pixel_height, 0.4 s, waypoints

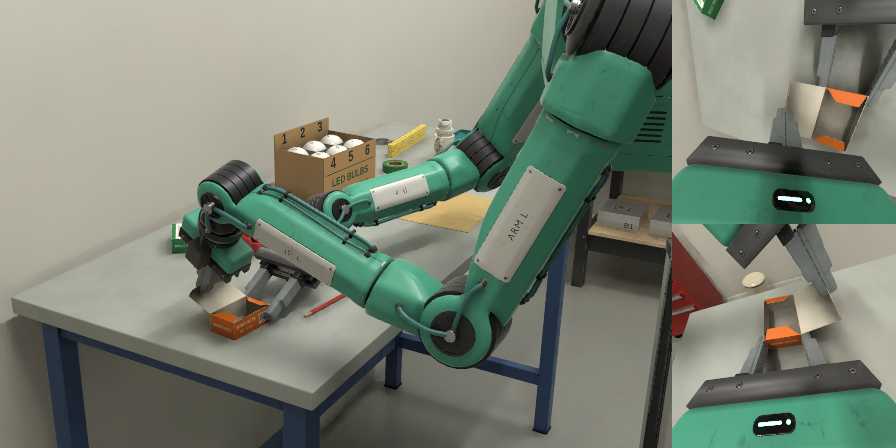R -121 612 1259, -52 50 -69, -79 1 61, 49. L -202 570 1256, -27 86 43, 69 48 -53, 0. Base. Camera 631, 0 35 94, 100 0 0

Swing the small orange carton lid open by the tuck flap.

R258306018500500500495 L204281063499500499500 B500500500
